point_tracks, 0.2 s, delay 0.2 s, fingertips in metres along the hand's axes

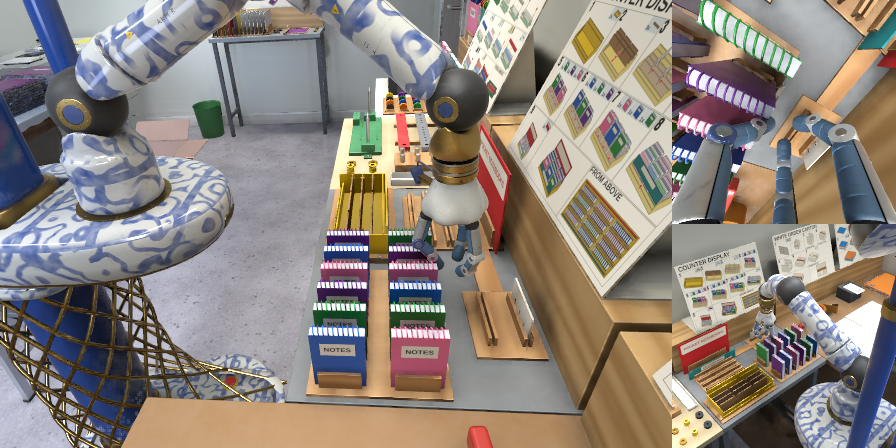R 181 57 647, 13 83 54, 99 -6 -14, 24, tips 0 -20 147, 17 10 147, -18 10 146. Base. Camera 507, -6 -83 -55
0: (453.3, 192.6, 0.582)
1: (436.9, 260.5, 0.651)
2: (466.2, 259.2, 0.644)
3 thumb: (0.000, -0.020, 0.147)
4 index: (0.017, 0.010, 0.147)
5 middle: (-0.018, 0.010, 0.146)
base: (0.000, 0.000, 0.000)

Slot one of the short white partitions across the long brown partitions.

0: (430.7, 209.3, 0.601)
1: (421.8, 274.0, 0.669)
2: (450.3, 271.4, 0.661)
